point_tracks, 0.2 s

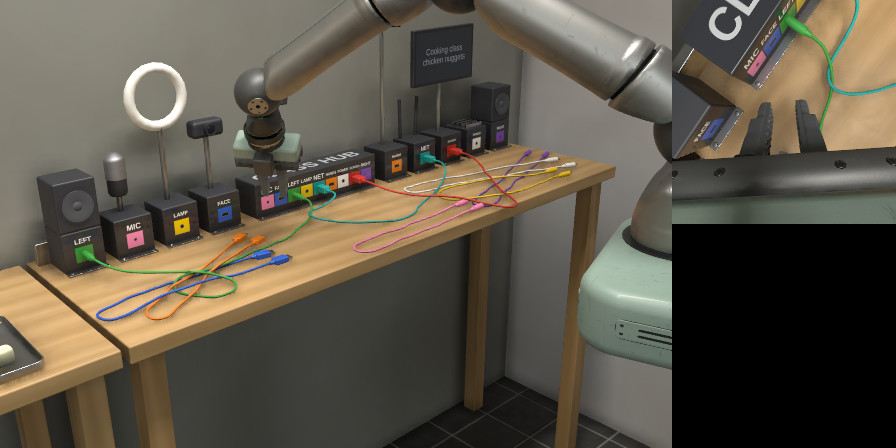R -112 -64 1375, 6 66 75, 99 8 -15, 22. Camera 497, -3 -94 -35
0: (265.3, 139.0, 1.285)
1: (262.6, 187.0, 1.378)
2: (284.9, 188.7, 1.372)

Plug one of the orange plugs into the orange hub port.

0: (240.8, 148.2, 1.259)
1: (241.9, 196.3, 1.353)
2: (264.0, 198.8, 1.344)
